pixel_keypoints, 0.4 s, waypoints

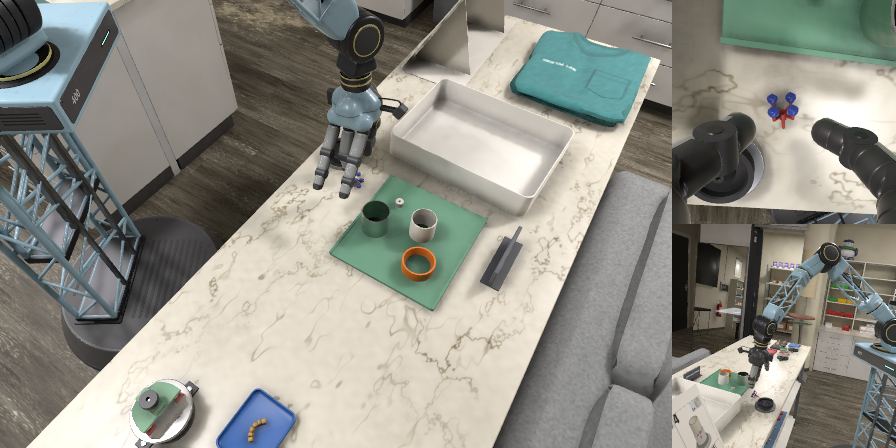R 52 -146 1000, 7 67 74, -49 67 -56, 40, tips 0 -33 176, 30 124 157, 0 31 178, -30 124 157. Camera 808, -2 -59 -80

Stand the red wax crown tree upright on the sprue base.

R523366545527414547515442545t500500500i500500500m500500500r500500500
